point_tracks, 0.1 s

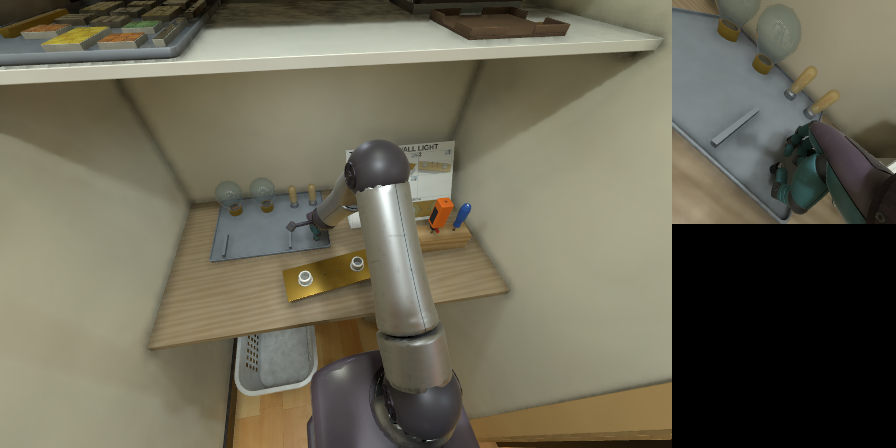R -80 37 953, 0 66 75, -32 -71 62, 8, tips 17 31 106, 18 64 108, 7 44 74, -10 40 66, -22 39 59. Base. Camera 1613, 0 -66 -75
0: (311.6, 210.9, 0.863)
1: (314.8, 235.6, 0.944)
2: (312.8, 230.2, 0.962)
3: (0.017, 0.031, 0.106)
4: (0.018, 0.064, 0.108)
5: (0.007, 0.044, 0.074)
6: (-0.010, 0.040, 0.066)
7: (-0.022, 0.039, 0.059)
base: (0.000, 0.000, 0.000)

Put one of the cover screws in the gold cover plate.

0: (311.7, 211.6, 0.865)
1: (314.8, 236.2, 0.947)
2: (312.9, 230.8, 0.964)
3: (0.018, 0.031, 0.107)
5: (0.007, 0.044, 0.075)
